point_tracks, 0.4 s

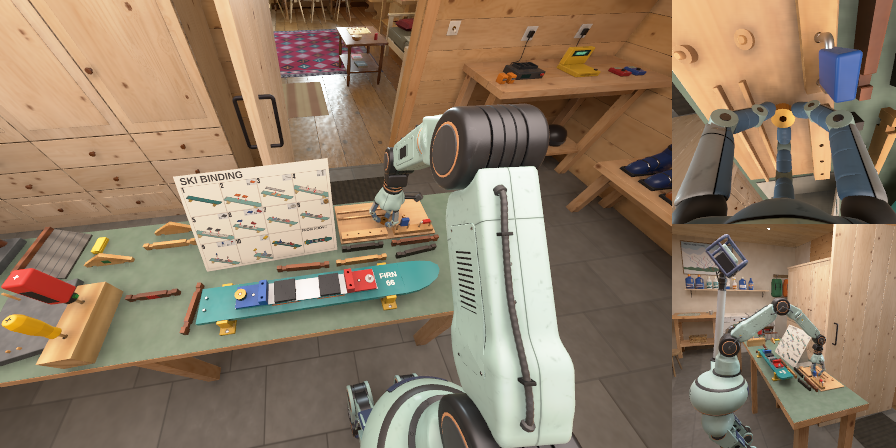R 174 -16 837, 0 62 78, -55 65 -52, 22, tips 0 -19 146, 16 9 147, -17 10 146. Base. Head -9 52. Camera 678, 0 -62 -78
0: (389.8, 194.3, 0.744)
1: (386.3, 214.7, 0.848)
2: (381.1, 222.3, 0.826)
3: (0.000, -0.019, 0.146)
4: (0.016, 0.009, 0.147)
5: (-0.017, 0.010, 0.146)
base: (0.000, 0.000, 0.000)
head: (-0.150, 0.901)

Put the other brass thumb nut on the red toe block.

0: (390.9, 188.2, 0.684)
1: (386.1, 212.1, 0.785)
2: (383.0, 217.6, 0.771)
3: (0.000, -0.013, 0.144)
4: (0.008, 0.003, 0.143)
5: (-0.009, 0.005, 0.143)
